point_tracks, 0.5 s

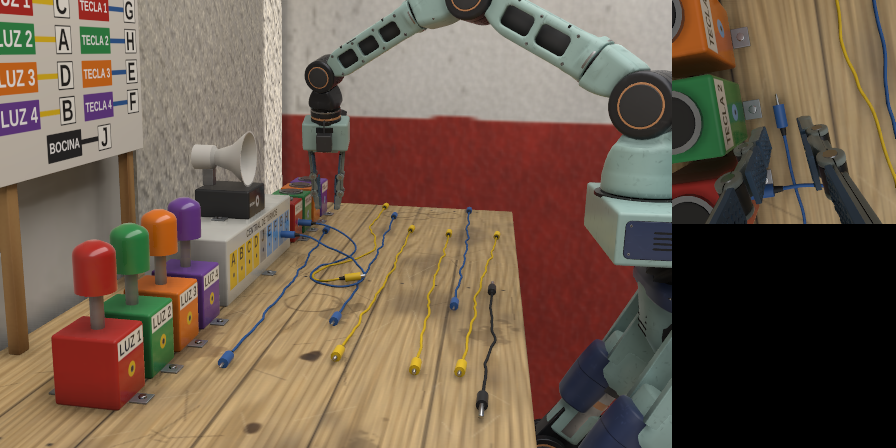R -18 -56 1727, 1 89 45, 100 3 -9, 30. Base. Camera 1205, 1 -98 -22
0: (325.6, 146.2, 1.673)
1: (315.4, 197.1, 1.729)
2: (337.9, 197.7, 1.725)
base: (0.000, 0.000, 0.000)

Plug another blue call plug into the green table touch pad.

0: (325.8, 150.4, 1.687)
1: (316.4, 200.7, 1.744)
2: (338.6, 201.6, 1.737)
